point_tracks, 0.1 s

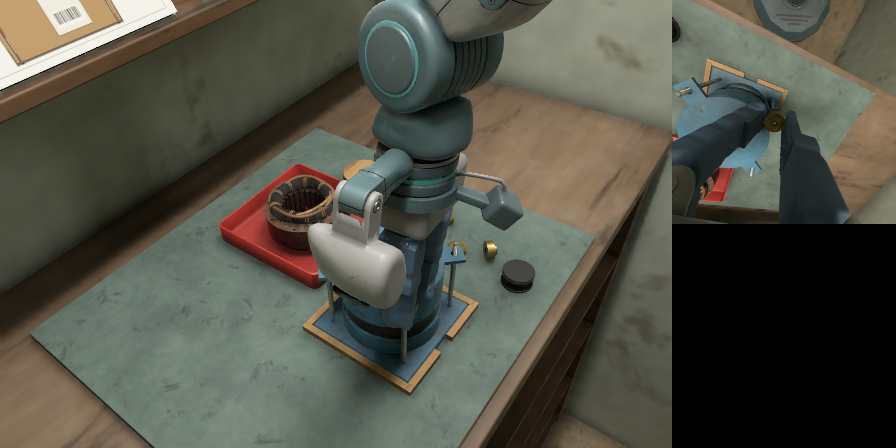R 59 81 540, -2 81 58, -54 48 -69, 23. Camera 545, -6 -74 -66
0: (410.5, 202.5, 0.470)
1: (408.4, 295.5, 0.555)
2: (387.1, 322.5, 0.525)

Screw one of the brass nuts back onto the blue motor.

0: (413.7, 203.7, 0.469)
1: (403.0, 302.1, 0.548)
2: (385.0, 308.2, 0.540)
